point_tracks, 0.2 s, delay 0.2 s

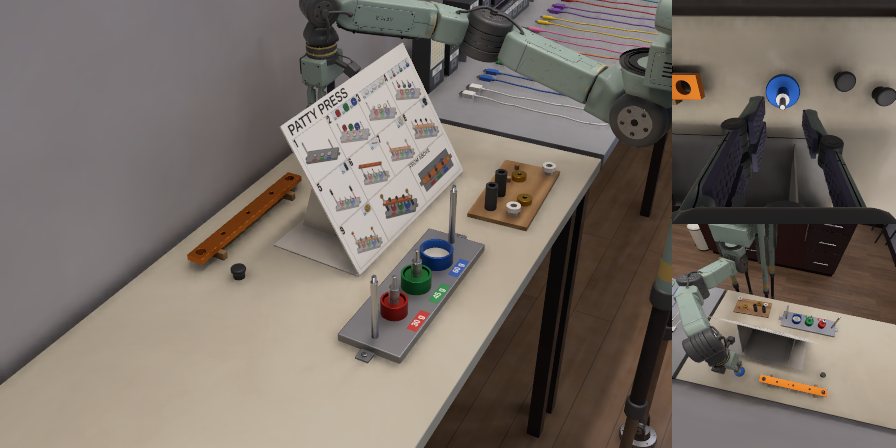R -22 -225 1727, 4 82 56, 52 -50 69, 35. Base. Camera 1756, -4 -82 -56
0: (321.6, 65.2, 1.660)
1: (317.7, 123.1, 1.708)
2: (331.3, 112.4, 1.747)
base: (0.000, 0.000, 0.000)

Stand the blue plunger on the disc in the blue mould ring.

0: (321.9, 68.5, 1.664)
1: (317.9, 126.1, 1.712)
2: (331.4, 115.4, 1.750)
